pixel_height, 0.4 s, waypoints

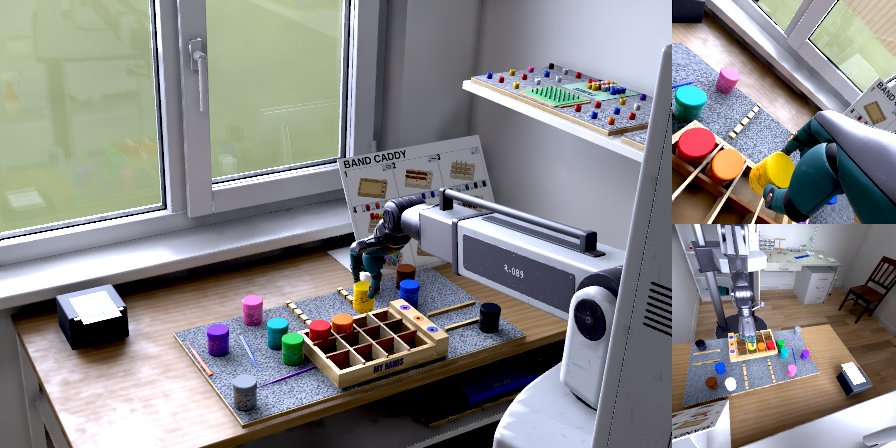R 79 867 1603, 0 100 1, -49 -1 87, 18, tips 16 19 121, 16 72 123, 7 32 72, -8 28 66, -17 31 58. Base. Camera 1000, 1 41 91, 100 -3 0

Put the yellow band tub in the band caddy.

R364288129499499501486t501514497i501486498m500501497r499501497l501500501 B500500500
